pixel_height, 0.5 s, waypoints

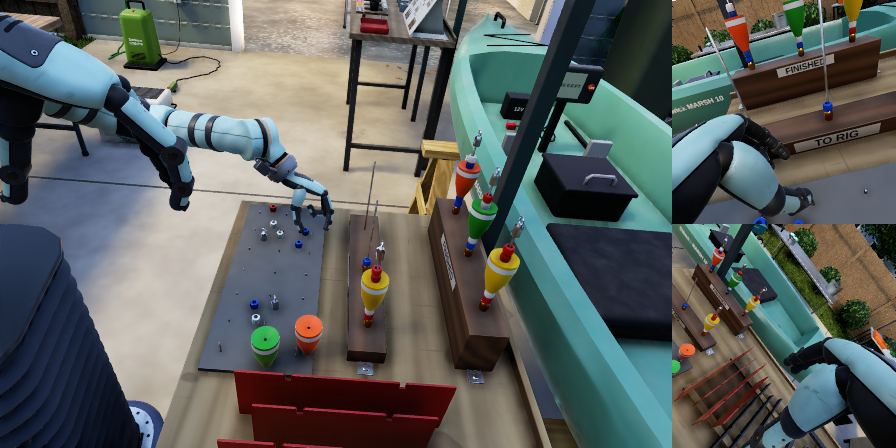R -141 170 231, 0 100 0, 99 0 14, 81, tips 13 -10 103, 18 89 104, 3 90 105. L -4 552 666, 12 87 -49, -98 1 -22, 23, tips 13 -15 104, 13 -64 105, 6 -36 62. Base. Camera 616, 5 63 77, 100 -7 0

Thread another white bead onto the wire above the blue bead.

R098187446500500500500 L278215040500529500501t500500500i500500500m500499500 B500500500
